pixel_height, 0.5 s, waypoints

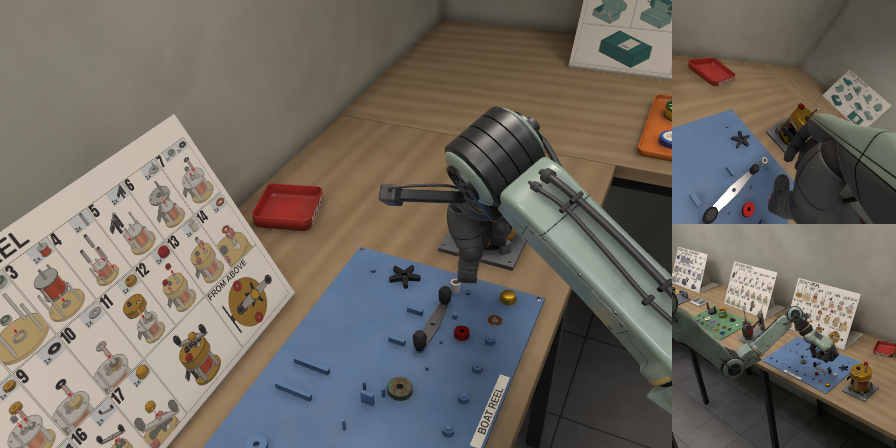R 127 539 631, 0 100 1, 22 -1 98, 12, tips 22 34 129, 23 79 130, 8 52 89, -13 48 80. Base. Camera 635, -5 60 80, 100 8 0

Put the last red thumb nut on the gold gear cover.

R465319029499502500501t500500500i500500500m500500500r500500500 B500500500
